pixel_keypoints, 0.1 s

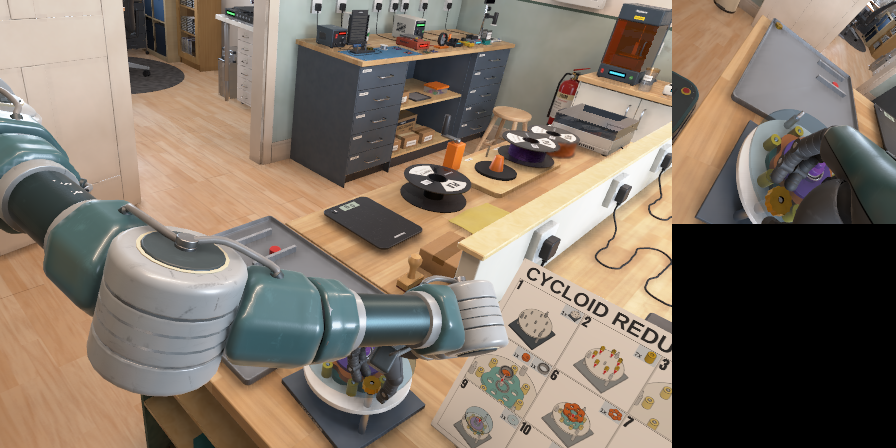R 50 222 700, -11 85 51, -56 -47 68, 30, tips 15 24 124, 24 69 125, 6 70 125, -10 42 58, -22 41 53. Base. Camera 659, 12 -85 -51

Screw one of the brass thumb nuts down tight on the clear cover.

R549638500553747511518722489t500500500i499501500m500500500r500499507l501498504 B500500500
